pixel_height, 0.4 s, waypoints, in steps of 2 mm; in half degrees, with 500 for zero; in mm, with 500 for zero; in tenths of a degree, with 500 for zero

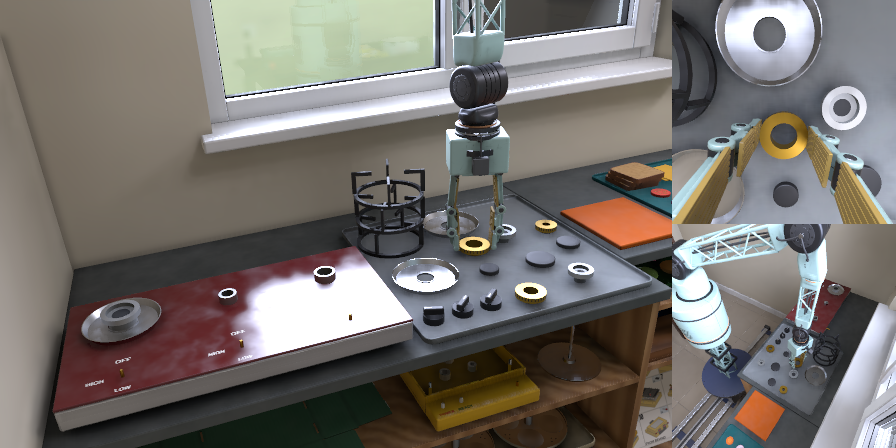R 262 609 1167, 0 100 0, 100 0 -6, 66. Base. Camera 1409, -3 43 90, 100 7 0

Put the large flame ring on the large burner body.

R442225428501498500494 B500500500
